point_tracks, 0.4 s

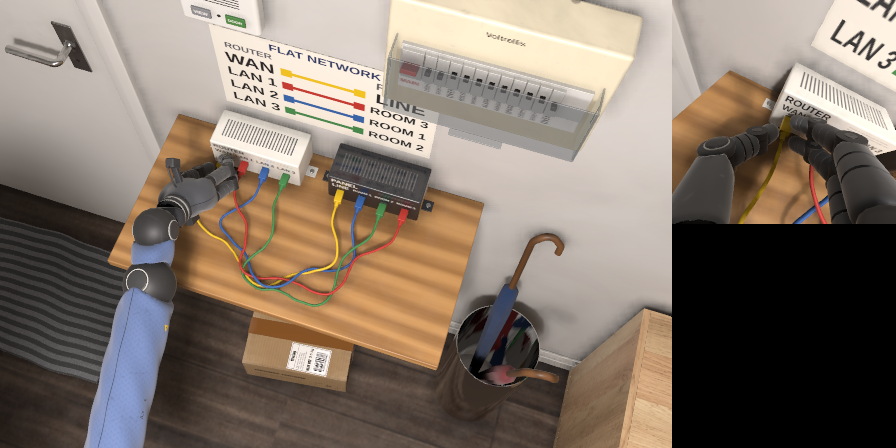R -243 -111 1560, 26 -46 85, 95 -4 -31, 12, tips 0 -18 177, 15 17 178, -15 17 178. Base. Camera 1432, 0 -40 -91
0: (189.4, 193.4, 1.458)
1: (207.2, 168.4, 1.565)
2: (221.6, 167.4, 1.555)
3: (0.000, -0.018, 0.177)
4: (0.015, 0.017, 0.178)
5: (-0.015, 0.017, 0.178)
base: (0.000, 0.000, 0.000)

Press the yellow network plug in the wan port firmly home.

0: (189.3, 193.1, 1.462)
1: (208.3, 168.1, 1.568)
2: (220.3, 167.2, 1.559)
3: (0.000, -0.014, 0.177)
4: (0.015, 0.013, 0.178)
5: (-0.015, 0.012, 0.178)
